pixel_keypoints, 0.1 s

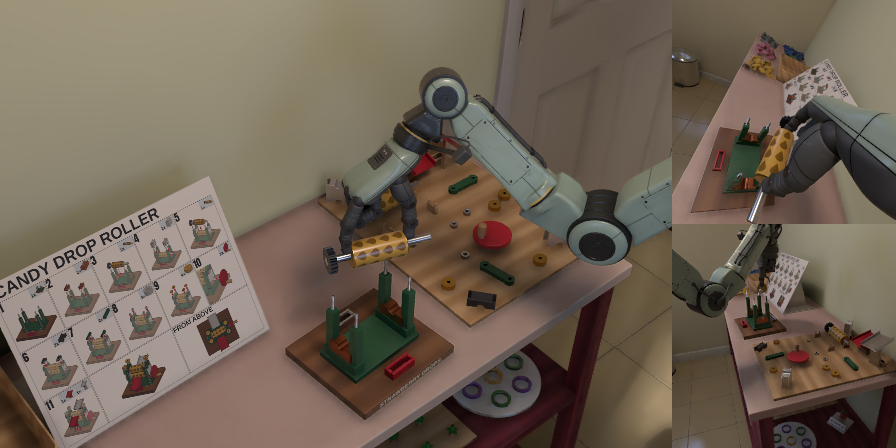R 68 22 1688, 4 82 57, -94 23 -26, 61, tips 20 2 149, 19 111 150, 8 54 76, -14 52 67. Base. Camera 1358, 0 -75 -66

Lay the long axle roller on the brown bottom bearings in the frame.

R535437489555519491520540488t503545495i504455495m500499501r500500500 B500500500
